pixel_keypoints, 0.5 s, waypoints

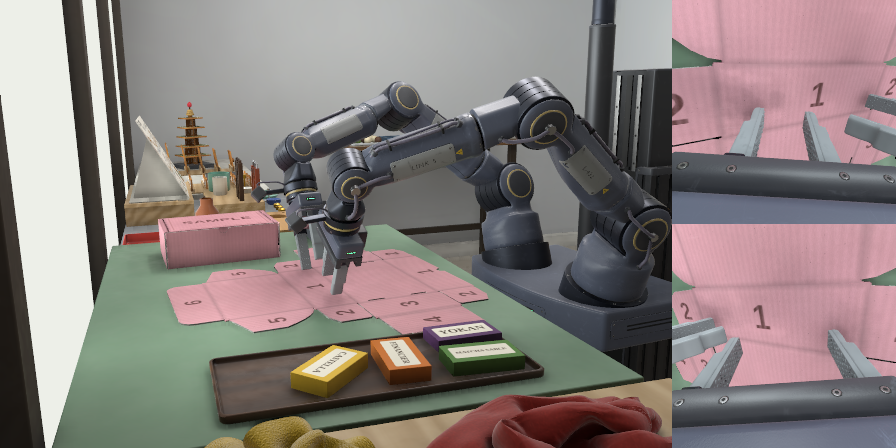R -47 68 1274, 18 96 -22, -30 26 92, 90. L -6 99 1170, -13 79 59, -32 -60 73, 41. Base. Camera 377, -2 -98 -21

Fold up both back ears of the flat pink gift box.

R458446534468534569455527556 L518489446508579427522601416 B500500500
